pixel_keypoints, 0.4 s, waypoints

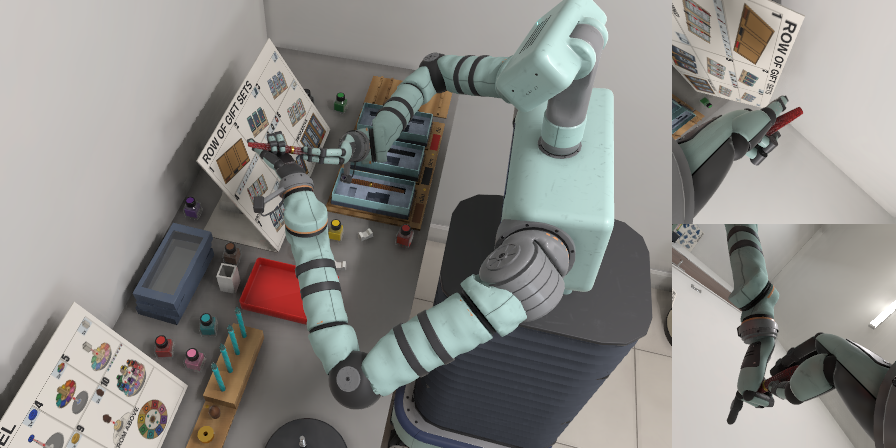R -58 -137 1158, -94 -3 -33, 31 25 -92, 6, tips 12 29 104, 20 46 106, 5 49 104. L -118 -188 1118, -17 -94 -29, 24 25 -94, 0, tips 54 -80 67, 19 -38 47, 4 -37 44. Base. Camera 1142, 0 -61 -79

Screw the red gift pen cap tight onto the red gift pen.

R527398500467395498470390503t504518493i498491496m499493497 L443434529436366486436356482t499500499i500498499m500497500 B500500500
